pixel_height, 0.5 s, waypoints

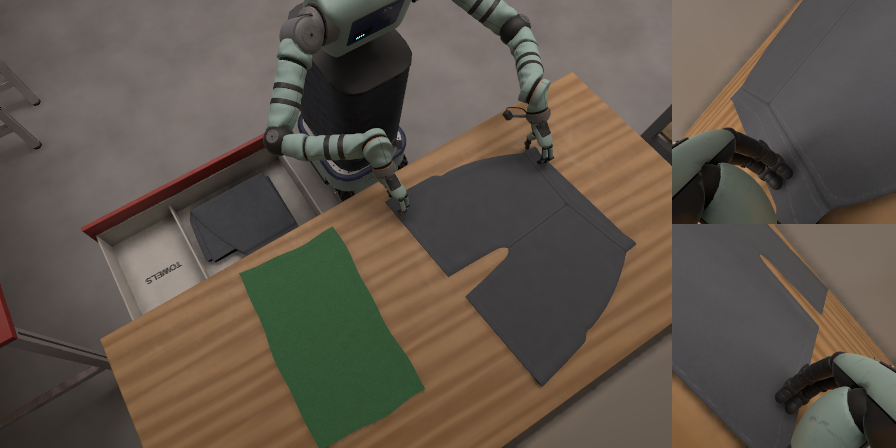R 136 1237 601, 3 100 -5, 52 -6 -85, 46, tips 13 10 104, 18 69 105, 4 68 105. L 558 1236 756, 3 100 -4, -51 5 86, 46, tips 12 -10 104, 18 -69 105, 4 -69 105. Base. Camera 1424, -3 92 40, 100 3 0

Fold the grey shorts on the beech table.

R396202183500500500499t500502500i500499500m500499500 L533153185500500500499t500499501i500501500m500502501
